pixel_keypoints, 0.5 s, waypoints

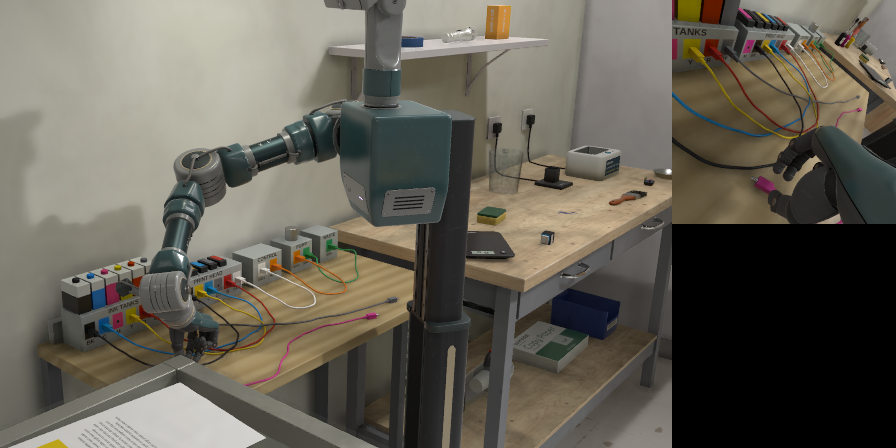R -292 266 1549, -9 93 36, 39 -30 87, 18, tips 15 31 124, 24 64 125, 6 63 125, -10 40 66, -21 39 60. Base. Camera 746, 2 -96 -29

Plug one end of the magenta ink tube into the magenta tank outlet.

R352634506347718509354709502t501510497i499496500m500495499r500500497l500500497 B500500500
